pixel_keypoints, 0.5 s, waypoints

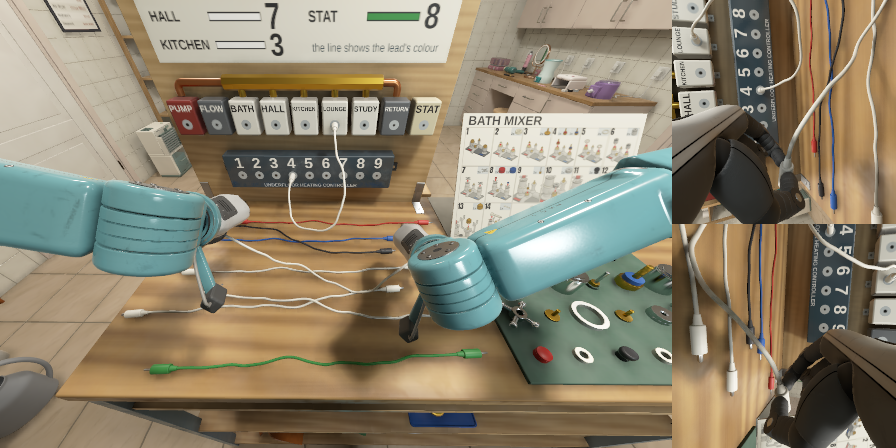R 176 60 435, 61 30 73, -44 -64 63, 3, tips 17 34 107, 19 58 109, 6 45 62. L -217 14 402, -62 32 72, -46 59 -66, 3, tips 18 -34 107, 18 -58 108, 6 -46 62. Base. Head 0 41. Camera 415, 0 -75 -66

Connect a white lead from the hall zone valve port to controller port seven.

R540508433559525501551518485t502513493i503488492m500500501 L389407368385456460395450444t502478486i504520486m500501500 B500500500
